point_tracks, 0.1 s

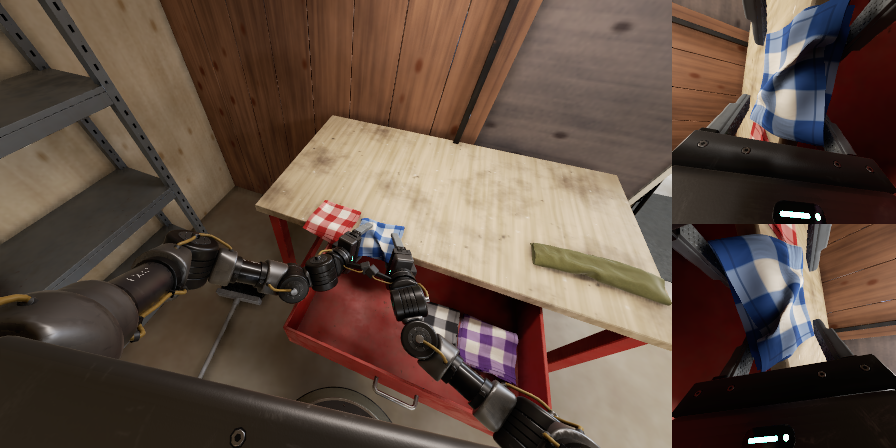R 167 74 770, -1 -53 85, 13 -84 -52, 78. L 90 48 791, 60 -36 71, -13 84 53, 90. Base. Camera 1458, 0 -64 -77
0: (399.0, 275.6, 0.668)
1: (386.3, 259.9, 0.795)
2: (394.3, 234.3, 0.744)
10: (341.4, 255.8, 0.706)
11: (360.8, 252.3, 0.820)
12: (367.5, 223.7, 0.762)
base: (0.000, 0.000, 0.000)

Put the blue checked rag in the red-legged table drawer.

0: (399.0, 276.0, 0.663)
1: (386.2, 260.1, 0.790)
2: (394.2, 234.4, 0.739)
10: (340.9, 256.1, 0.699)
11: (360.9, 250.8, 0.810)
12: (366.9, 225.7, 0.760)
